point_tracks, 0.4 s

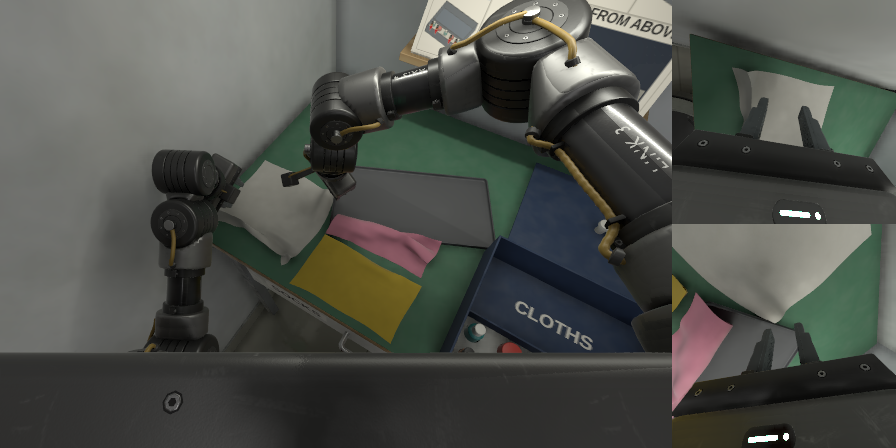R -16 -96 722, -6 12 99, -57 -82 7, 30. L -234 -69 710, 3 6 100, 48 -87 4, 43. Base. Head 0 60. Camera 648, 0 -50 -87
0: (330.2, 165.1, 0.603)
1: (334.1, 189.7, 0.721)
2: (321.8, 172.2, 0.724)
10: (208.4, 182.2, 0.591)
11: (238.2, 179.9, 0.712)
12: (224.2, 204.4, 0.709)
base: (0.000, 0.000, 0.000)
head: (0.001, 1.046)

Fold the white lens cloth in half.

0: (333.7, 163.5, 0.617)
1: (339.7, 183.2, 0.736)
2: (324.0, 168.9, 0.737)
head: (0.003, 1.046)
